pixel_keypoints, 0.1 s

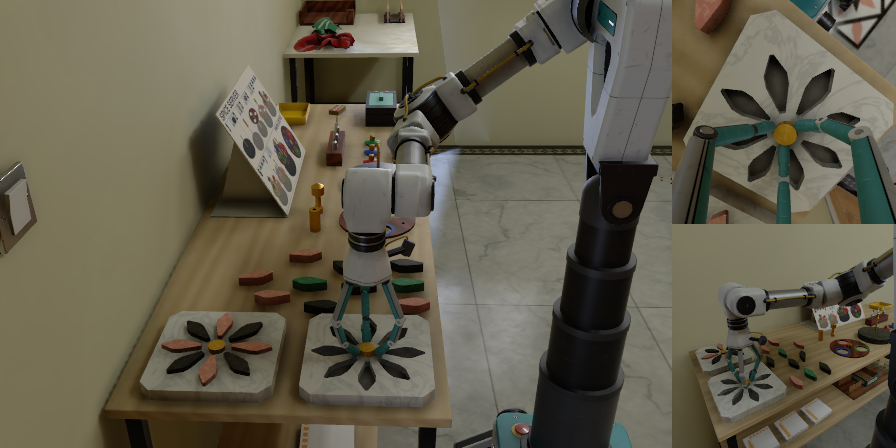R 54 210 1196, 2 88 47, 2 47 -88, 29, tips 0 -19 199, 19 11 199, -19 10 199. Camera 784, -2 -88 -47

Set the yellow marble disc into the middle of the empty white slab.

R530582496529652502531687490t500489500i508504500m492505500
